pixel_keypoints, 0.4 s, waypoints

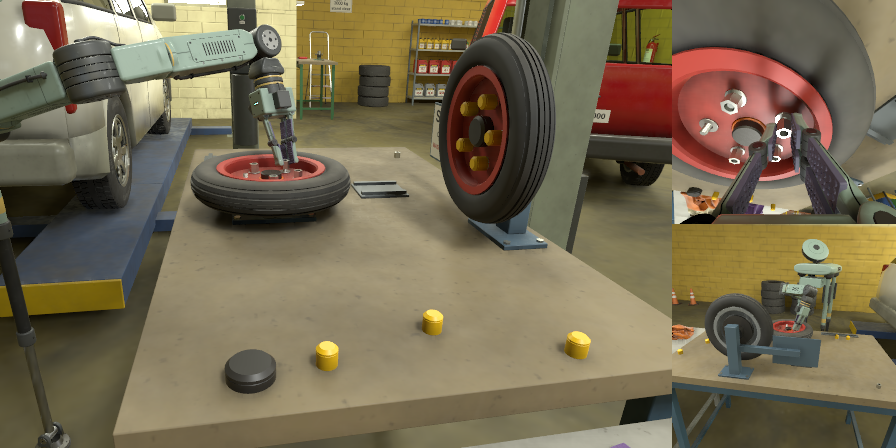R -115 -148 1089, 20 98 9, 75 -21 63, 17. Base. Camera 357, 3 -93 -35

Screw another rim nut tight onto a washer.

R437318498439403496457398504 B500500500
